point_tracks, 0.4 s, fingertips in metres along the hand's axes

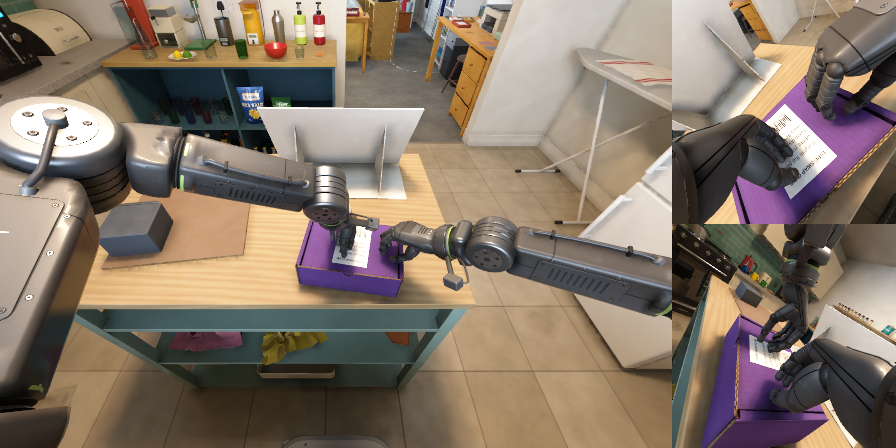R 115 66 571, -33 52 79, -73 -67 14, 11, tips 13 28 104, 18 52 105, 4 52 105, -11 52 102, -24 54 92. L 23 54 582, 0 84 54, -28 52 -81, 15, tips 12 -25 105, 18 -52 105, 4 -53 105, -10 -54 102, -23 -56 92. Base. Head 0 47. Camera 1413, 0 -68 -73
0: (421.0, 224.7, 0.476)
1: (393.8, 258.5, 0.568)
2: (382.9, 248.6, 0.573)
3 thumb: (0.013, 0.028, 0.104)
4 index: (0.018, 0.052, 0.105)
5 middle: (0.004, 0.052, 0.105)
6 ring: (-0.011, 0.052, 0.102)
7 little: (-0.024, 0.054, 0.092)
10: (346.6, 198.9, 0.517)
11: (343.3, 252.4, 0.568)
12: (347.3, 243.0, 0.596)
13 thumb: (0.012, -0.025, 0.105)
14 index: (0.018, -0.052, 0.105)
15 middle: (0.004, -0.053, 0.105)
16 ring: (-0.010, -0.054, 0.102)
17 little: (-0.023, -0.056, 0.092)
base: (0.000, 0.000, 0.000)
head: (0.001, 0.819)

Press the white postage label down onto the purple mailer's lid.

0: (420.2, 225.6, 0.479)
1: (394.1, 259.9, 0.570)
2: (381.5, 248.4, 0.575)
3 thumb: (0.012, 0.024, 0.105)
5 middle: (0.004, 0.051, 0.105)
10: (348.9, 185.3, 0.546)
11: (345.4, 237.7, 0.596)
12: (349.4, 228.7, 0.626)
14 index: (0.018, -0.055, 0.106)
15 middle: (0.003, -0.055, 0.106)
16 ring: (-0.010, -0.054, 0.103)
17 little: (-0.023, -0.057, 0.092)
